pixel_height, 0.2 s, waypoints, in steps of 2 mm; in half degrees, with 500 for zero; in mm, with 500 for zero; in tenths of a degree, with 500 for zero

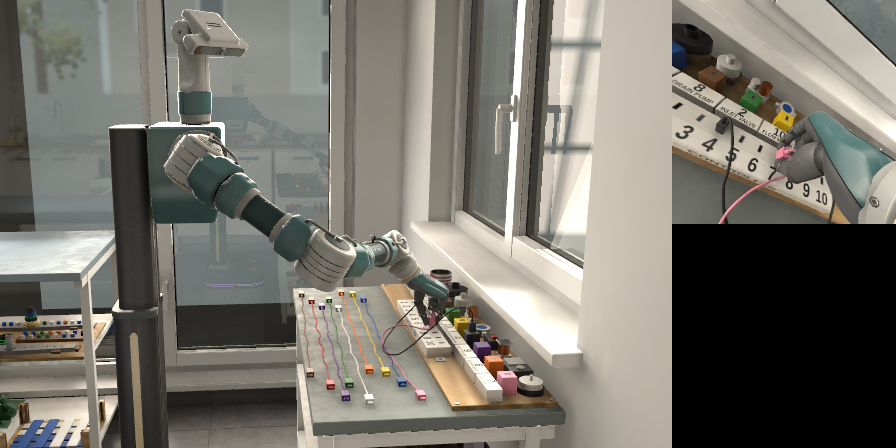R 239 575 1632, 4 100 9, 100 -4 7, 2, tips 13 35 124, 19 59 126, 7 45 62, -10 43 56, -22 42 51. Base. Camera 1434, 0 20 98, 100 -1 0

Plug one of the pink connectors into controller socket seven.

R430323424500505500498t505526490i501475488m500500500r500500499l500500500
